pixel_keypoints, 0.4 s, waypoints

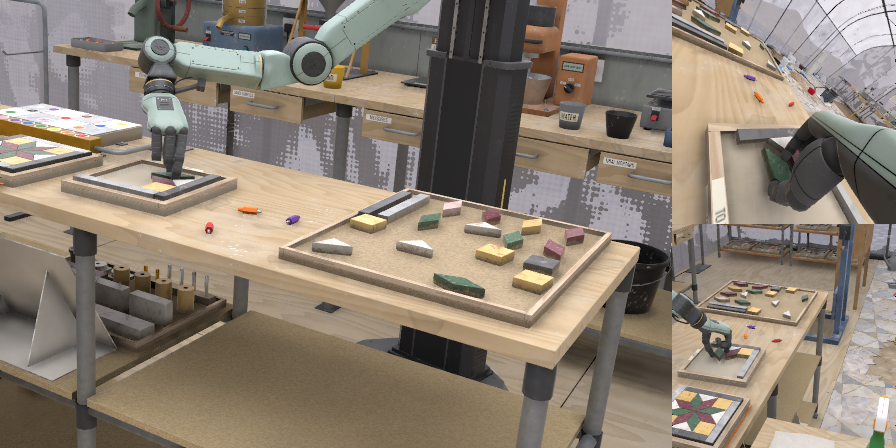R -343 -109 1872, -6 97 24, 32 25 -91, 22, tips 20 27 148, 20 85 150, 8 52 85, -13 49 74. Base. Camera 535, 8 -95 -31

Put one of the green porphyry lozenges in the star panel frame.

R337330511336416502339416498t500500500i500501500m500500505r500500504 B500500500
